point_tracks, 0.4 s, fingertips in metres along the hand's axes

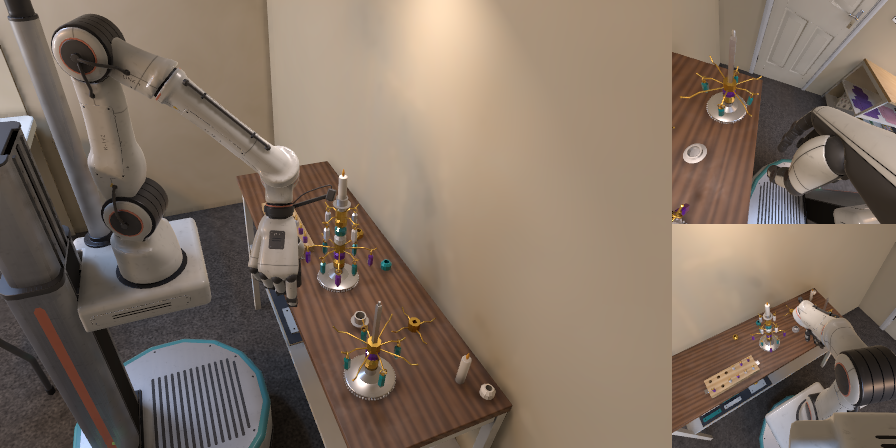R -105 153 1080, 3 65 76, -9 76 -65, 10, tips 30 48 177, 30 101 178, 8 57 91, -14 54 84, -30 54 77. Base. Camera 945, 3 -80 -60
0: (285.4, 257.1, 0.989)
1: (292.1, 281.6, 1.090)
2: (290.2, 292.3, 1.070)
3 thumb: (0.030, 0.048, 0.177)
4 index: (0.030, 0.101, 0.178)
5 middle: (0.008, 0.057, 0.091)
6 ring: (-0.014, 0.054, 0.084)
7 little: (-0.030, 0.054, 0.077)
base: (0.000, 0.000, 0.000)

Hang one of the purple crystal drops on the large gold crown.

0: (282.6, 220.1, 1.070)
1: (287.0, 248.0, 1.168)
2: (285.5, 256.9, 1.147)
5 middle: (0.007, 0.057, 0.091)
6 ring: (-0.014, 0.054, 0.083)
7 little: (-0.029, 0.054, 0.078)
